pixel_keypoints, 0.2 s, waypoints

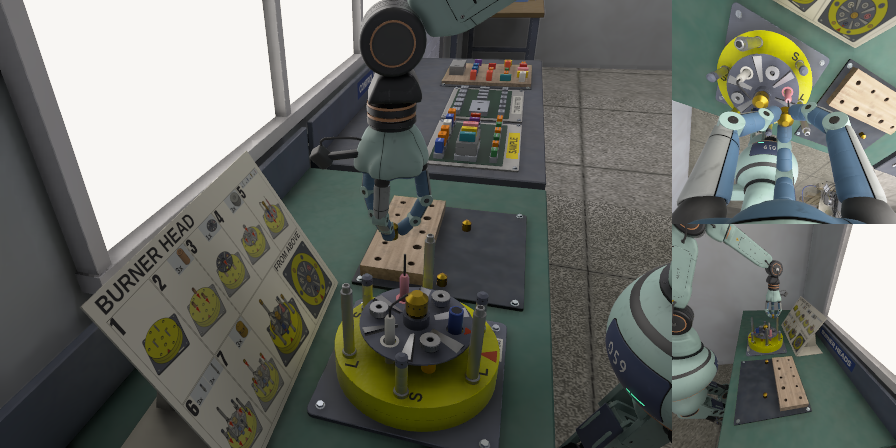R 76 4 704, 5 85 52, 38 -50 78, 11, tips 0 -12 145, 13 7 146, -12 8 146. Base. Camera 1448, -5 -86 -51

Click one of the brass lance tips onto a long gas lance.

R528401457524539450536511470t500527482i465480468m534481470
